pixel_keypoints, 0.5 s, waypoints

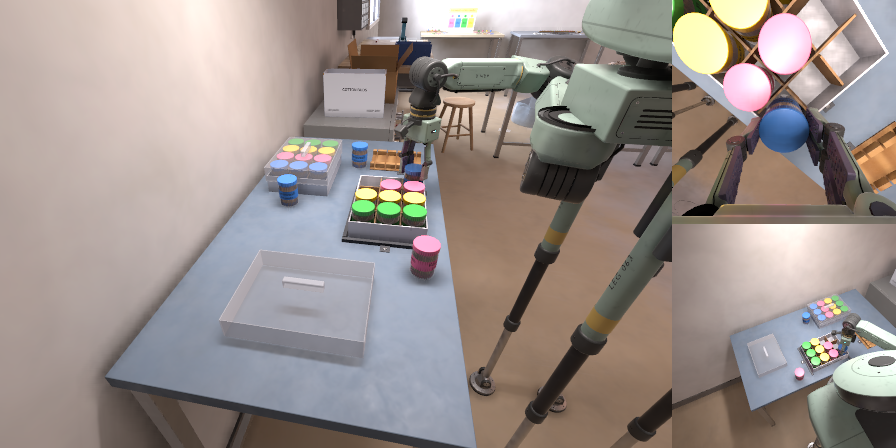R 220 -151 909, 2 81 58, -57 -47 68, 54. Base. Camera 506, -1 -82 -58

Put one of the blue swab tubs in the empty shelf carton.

R582368518585437520568424513 B500500500
